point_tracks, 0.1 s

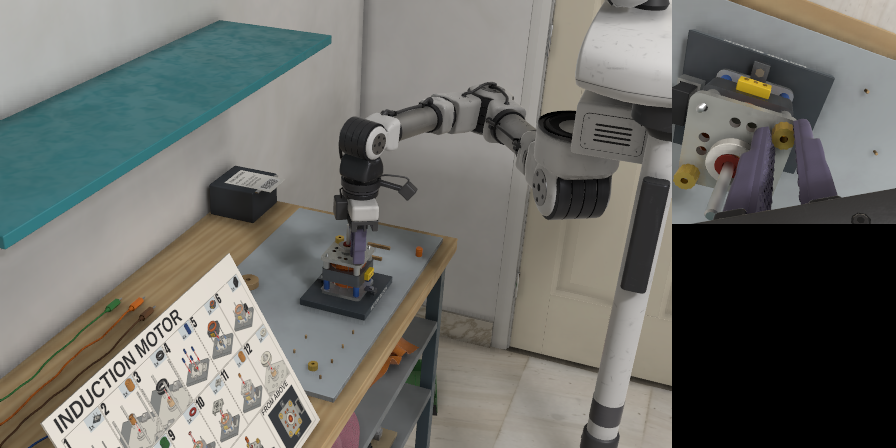R 39 54 1629, -3 89 45, 15 45 -88, 16. Base. Camera 1733, 2 -89 -46
0: (359.3, 192.8, 1.575)
1: (354.8, 248.1, 1.645)
2: (358.1, 257.6, 1.614)
base: (0.000, 0.000, 0.000)

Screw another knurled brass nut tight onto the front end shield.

0: (358.9, 193.1, 1.576)
1: (359.2, 249.8, 1.642)
2: (353.5, 256.8, 1.618)
